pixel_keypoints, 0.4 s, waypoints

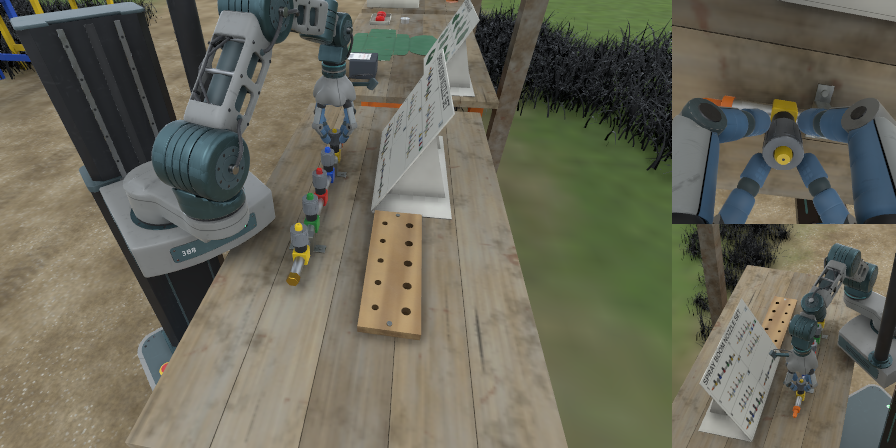R -3 -246 1041, 1 76 65, -71 46 -53, 40, tips 0 -29 157, 30 0 157, 0 30 157, -30 0 157. Base. Camera 588, -2 -76 -65

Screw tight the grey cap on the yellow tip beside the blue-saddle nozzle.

R497299500505359497491369503t500504500i496500500m500494500r505500500 B500500500
